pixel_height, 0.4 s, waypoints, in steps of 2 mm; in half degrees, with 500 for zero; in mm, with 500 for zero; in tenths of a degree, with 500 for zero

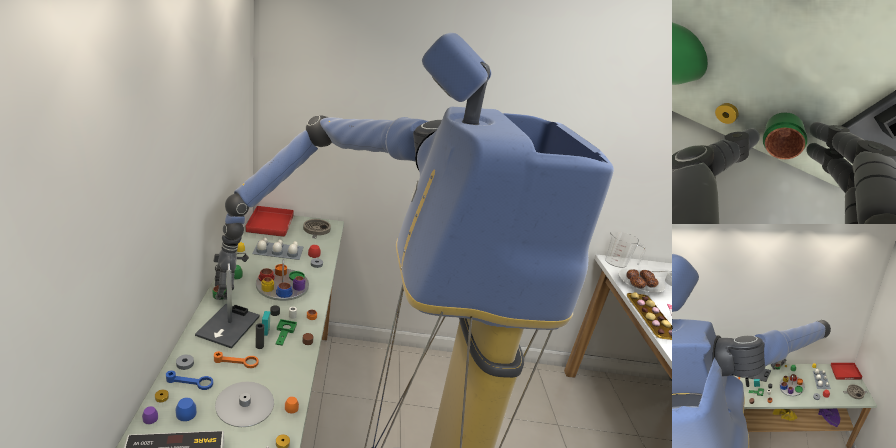R -365 1167 1648, -19 98 -9, 39 -1 -92, 63, tips 0 -44 176, 15 42 178, -15 42 178. Base. Camera 1979, 4 46 89, 100 -8 0

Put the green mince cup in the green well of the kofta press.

R219288406500500500498t500502500i500498500m500498500
